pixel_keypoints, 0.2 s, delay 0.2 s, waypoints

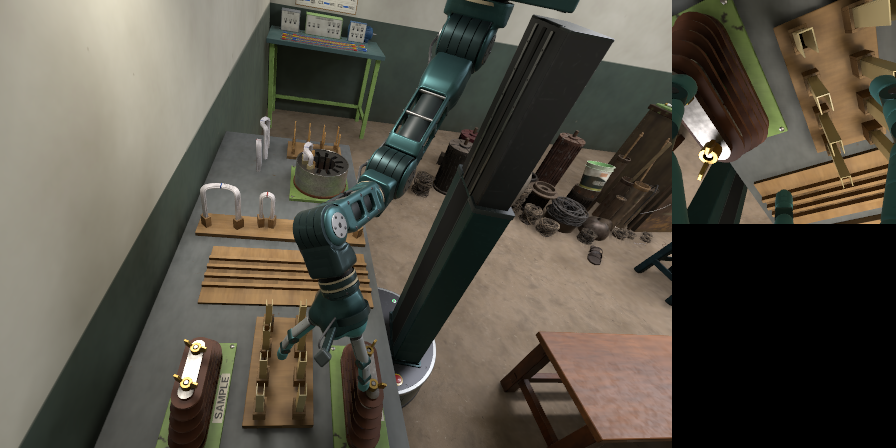R -11 221 603, -16 76 63, -68 -55 49, 148, tips 0 -85 152, 73 42 152, -73 42 153. Base. Camera 699, 16 -75 -64

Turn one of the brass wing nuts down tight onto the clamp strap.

R514604541536714540474620533t500505501i499500500m501500500 B500500500
